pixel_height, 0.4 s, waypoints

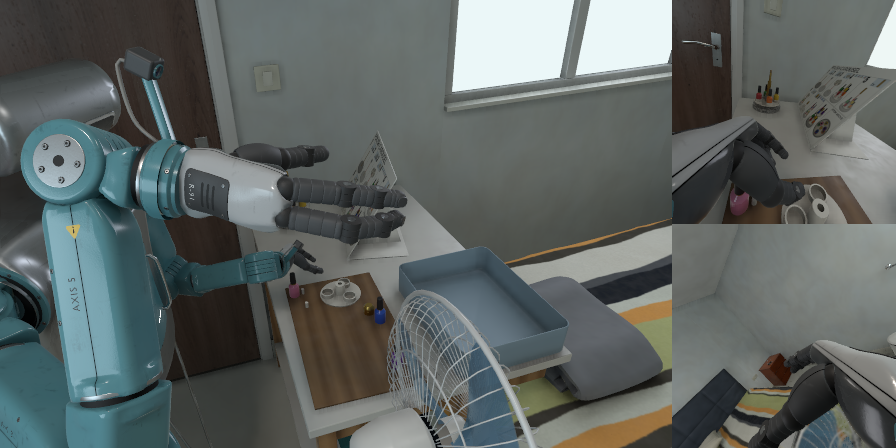R 4 164 365, 84 18 51, 51 6 -86, 96, tips 15 -12 123, 21 106 124, 4 106 125. L -92 704 1010, 72 63 31, 39 1 -92, 25, tips 15 -19 124, 15 -74 126, 7 -44 75. Base. Camera 805, -3 50 87, 100 5 0

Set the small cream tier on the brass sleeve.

R349176641 L316266100499502500499t500500500i500500500m500500500 B500500500
